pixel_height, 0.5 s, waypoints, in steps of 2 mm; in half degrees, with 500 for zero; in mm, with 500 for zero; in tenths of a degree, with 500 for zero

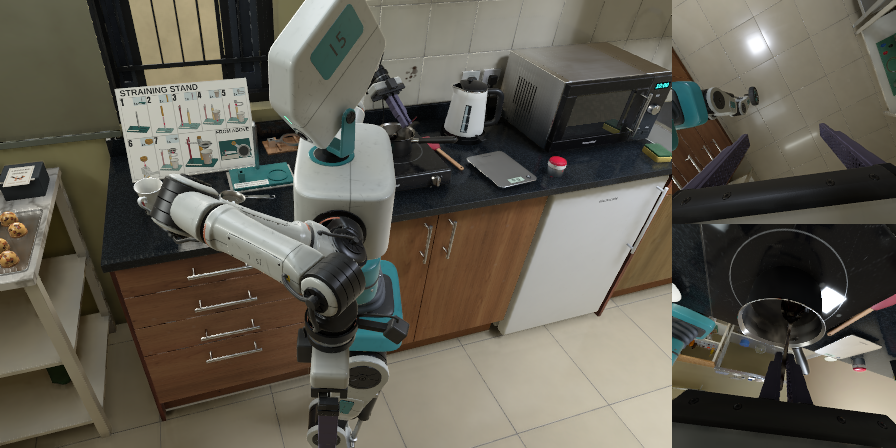R 269 774 1567, 50 61 -62, 77 2 64, 9. L 9 678 417, 0 100 0, -2 0 -100, 128. Base. Camera 1850, 2 62 79, 100 -3 0

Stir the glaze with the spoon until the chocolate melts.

R401123538500500500491 L328404586 B500500500
